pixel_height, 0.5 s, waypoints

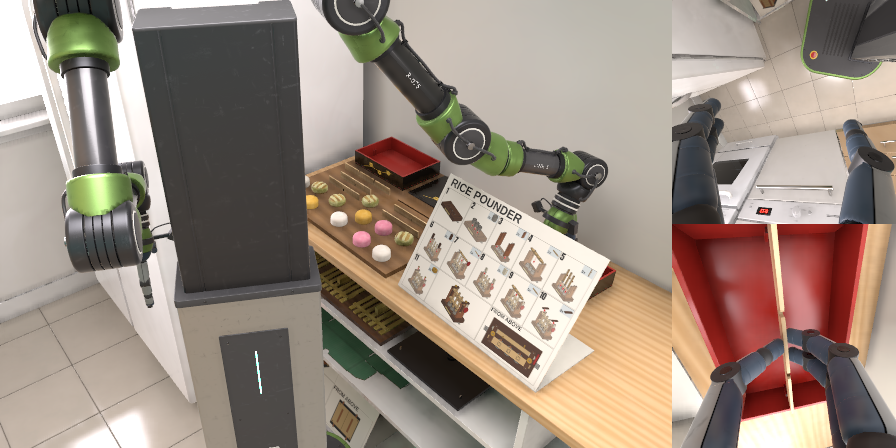R 519 931 1228, 13 99 11, 81 -17 56, 0, tips 0 -6 144, 12 8 146, -12 8 146. L -435 864 1100, -5 97 24, 20 25 -95, 126, tips 0 75 145, 12 -74 147, -12 -74 147. Base. Camera 987, -1 56 83, 100 2 0

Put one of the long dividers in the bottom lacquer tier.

R556257051t500520489i500481490m500481490 L148273124500500500500 B500500500
